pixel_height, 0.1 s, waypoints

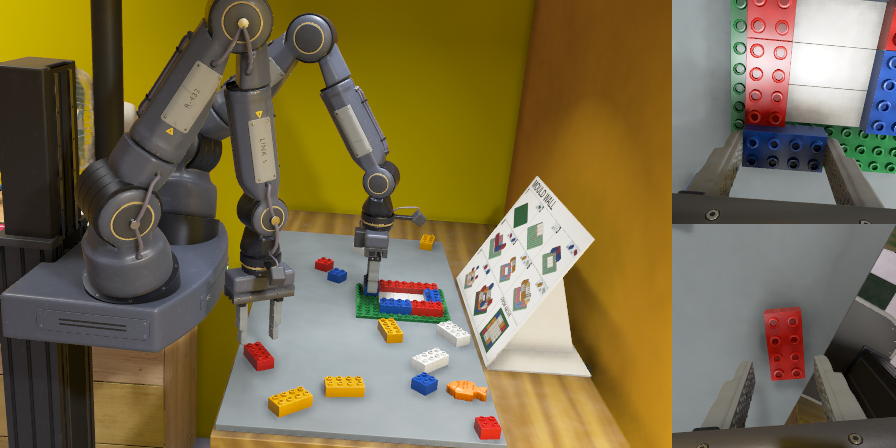R -95 606 1185, 0 100 0, -88 0 -47, 48. L 119 617 1484, 0 100 0, -3 0 -100, 63. Base. Camera 666, 2 32 95, 100 -7 0

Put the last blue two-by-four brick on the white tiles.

R257333060 L371284039499501500487 B500500500
